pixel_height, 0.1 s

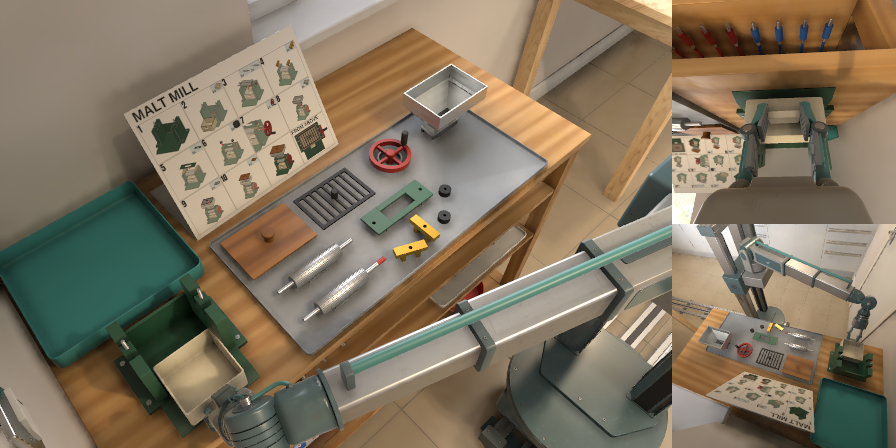R -195 916 319, -38 82 43, -75 0 -66, 39. Base. Camera 970, -1 79 61, 100 1 0

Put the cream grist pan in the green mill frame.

R208385051500500500461 B500500500
